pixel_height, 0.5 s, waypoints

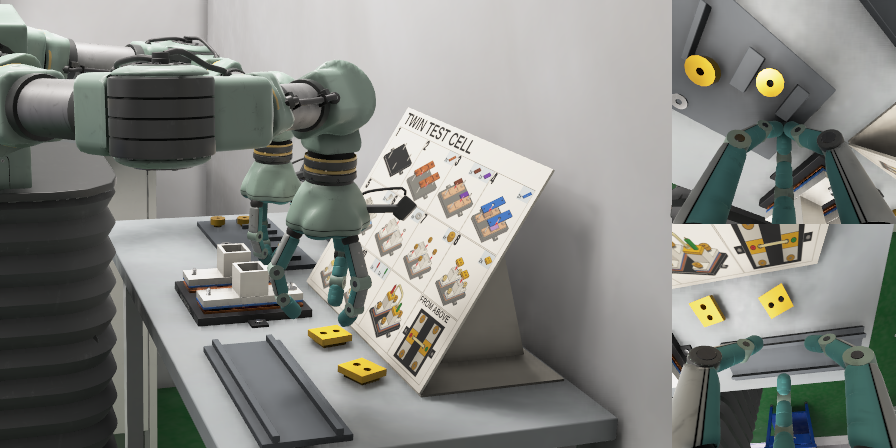R 4 435 1225, 0 100 1, -32 1 -95, 55, tips 0 -35 146, 31 17 147, -31 18 147. L -82 511 1665, 0 100 0, 100 0 -6, 2, tips 0 9 147, 8 -5 147, -8 -5 147. Base. Camera 535, 1 27 96, 100 -4 0

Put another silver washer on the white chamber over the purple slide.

R324304100500500500501t500500500i500500500m500500500 L270245037500500500498t500495498i495503497m506503497 B500500500
